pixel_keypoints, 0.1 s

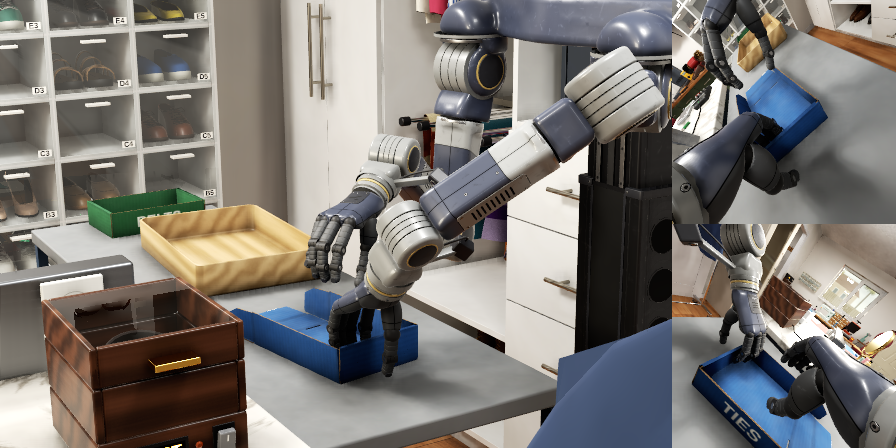R 16 78 1668, -14 99 -10, -54 -16 -83, 60, tips 16 11 125, 21 85 126, 4 86 126, -12 87 121, -28 88 109. L 55 188 1559, 2 97 25, 49 21 -85, 46, tips 15 -16 124, 21 -78 125, 4 -77 125, -13 -78 122, -27 -80 109. Base. Camera 1466, -2 -97 -25

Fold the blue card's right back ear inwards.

R500457512502579507479566507t499498500i500500499m500497500r500498500l500500500 L549584487565721485536697489t500504500i500496500m500496500r500496500l499496500 B500500500
